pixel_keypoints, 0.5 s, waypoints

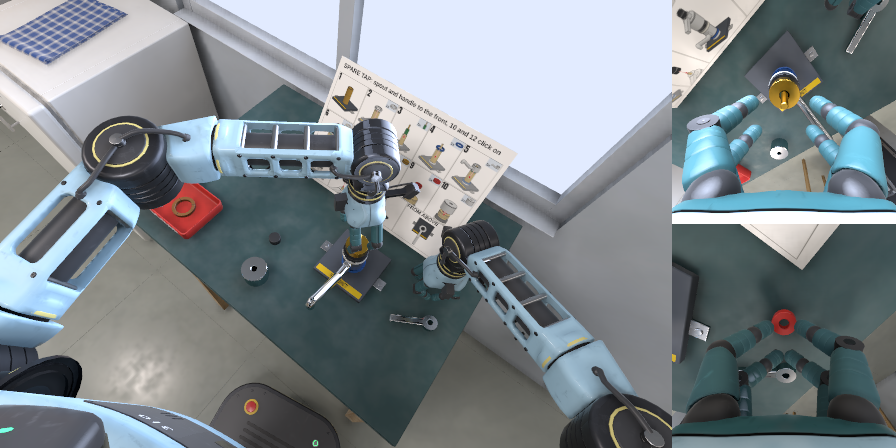R 207 140 767, -5 49 87, 99 13 -2, 20, tips 18 -18 131, 19 18 131, -19 8 128, -19 -8 128. L 41 12 667, -5 49 87, 19 86 -47, 52, tips 19 34 131, 19 -34 131, -19 -34 131, -19 34 131. Base. Camera 757, 5 -49 -87

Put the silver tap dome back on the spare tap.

R624530378595569395608571395t500506498i500489497m500499500r500501499 L484448451504514478463496440t500501500i500500500m500500500r500500500 B500500500
